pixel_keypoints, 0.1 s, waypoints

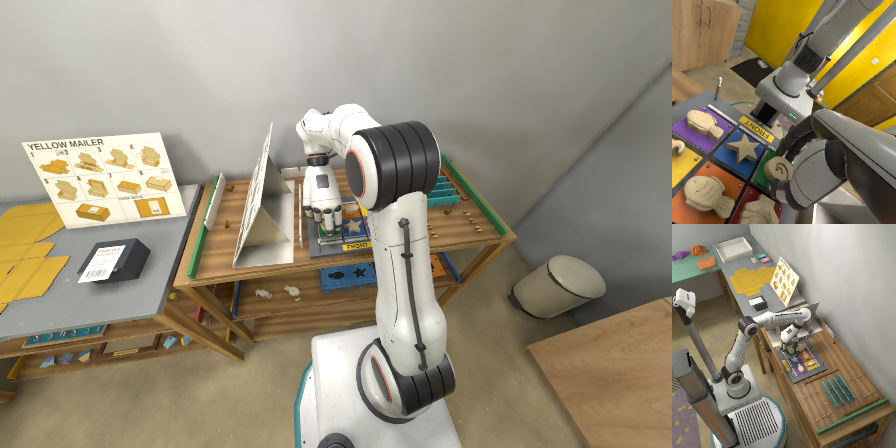R -17 -6 750, 0 64 77, 16 76 -63, 38, tips 22 36 176, 34 93 178, 9 96 178, -14 61 79, -31 59 72. Base. Camera 652, 0 -64 -77

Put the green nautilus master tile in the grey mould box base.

R493457500493489494495503505t501519495i499493498m499491497r500500500l501500500 B500499500
